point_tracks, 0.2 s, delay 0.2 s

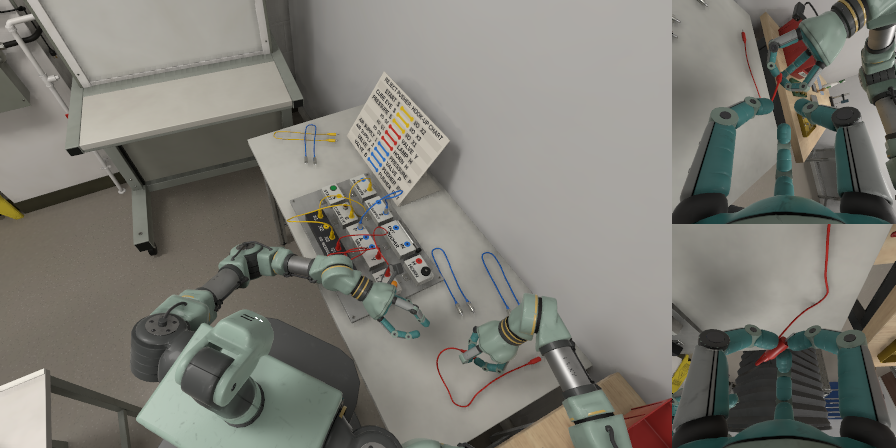R 333 332 895, -30 63 71, -15 71 -69, 12, tips 0 -16 132, 11 7 131, -11 6 130. L 204 246 887, 85 53 -4, 25 -47 -84, 29, tips 0 22 147, 20 -11 147, -20 -11 147. Base. Camera 1044, 0 -57 -82
0: (500.2, 337.8, 0.809)
1: (469.0, 351.5, 0.906)
2: (470.4, 363.8, 0.884)
3: (0.000, -0.016, 0.132)
4: (0.011, 0.007, 0.131)
5: (-0.011, 0.006, 0.130)
10: (376.5, 297.2, 0.892)
11: (422.9, 320.8, 0.867)
12: (414.0, 325.7, 0.908)
13: (0.000, 0.022, 0.147)
14: (0.020, -0.011, 0.147)
15: (-0.020, -0.011, 0.147)
base: (0.000, 0.000, 0.000)

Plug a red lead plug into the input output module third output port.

0: (491.1, 340.5, 0.802)
1: (458.9, 357.2, 0.891)
2: (459.0, 364.7, 0.876)
3: (0.000, -0.009, 0.127)
4: (0.010, 0.001, 0.129)
5: (-0.011, 0.003, 0.130)
10: (393.1, 318.9, 0.899)
11: (440.4, 342.9, 0.864)
12: (432.6, 345.6, 0.908)
14: (0.019, -0.012, 0.147)
base: (0.000, 0.000, 0.001)
